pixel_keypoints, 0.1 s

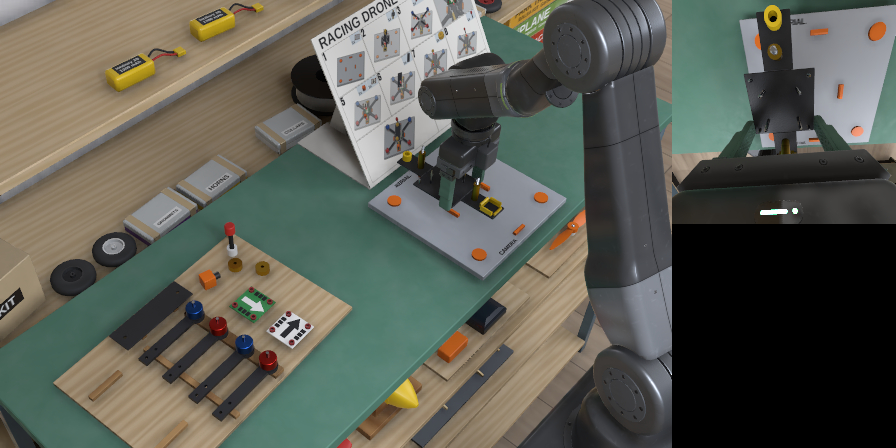R 215 -61 1488, -2 69 72, 67 -53 53, 83. Base. Camera 2004, 1 -69 -73

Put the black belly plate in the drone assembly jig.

R651358521625458523657417518 B500500500
